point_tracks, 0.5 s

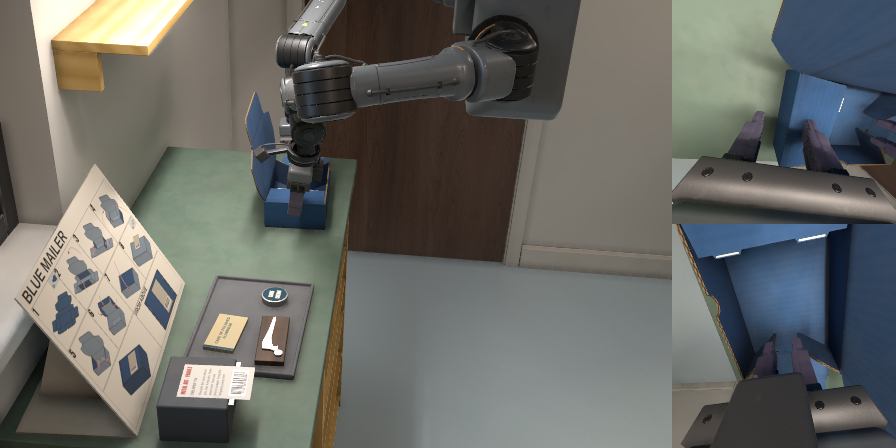R -79 -132 2027, 2 86 52, -100 1 2, 23. L -88 -49 1860, -15 72 68, 5 -68 73, 51. Base. Camera 993, 3 -86 -51
0: (299.4, 120.7, 1.965)
1: (310.6, 167.0, 2.026)
2: (292.7, 167.3, 2.027)
10: (301.2, 158.0, 1.778)
11: (296.0, 189.8, 1.886)
12: (293.3, 211.4, 1.834)
base: (0.000, 0.000, 0.000)

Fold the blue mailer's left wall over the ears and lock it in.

0: (300.4, 122.3, 1.967)
1: (311.6, 168.5, 2.029)
2: (293.7, 168.8, 2.030)
10: (307.2, 163.6, 1.824)
11: (288.7, 197.3, 1.916)
12: (285.6, 211.5, 1.873)
